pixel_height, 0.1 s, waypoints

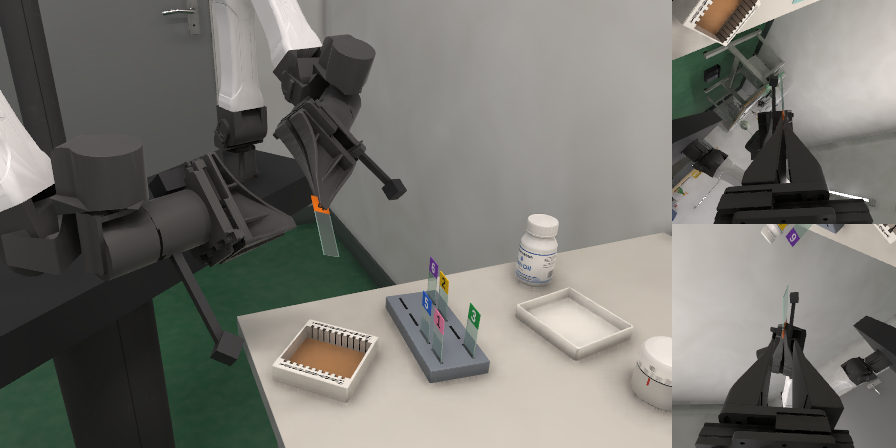R -59 284 571, 67 3 74, -58 64 50, 22. L -12 280 638, -26 23 -94, 70 -62 -35, 0. Camera 457, 0 44 90, 100 -1 0

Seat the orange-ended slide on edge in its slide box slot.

R279230170499498502500 L323201176
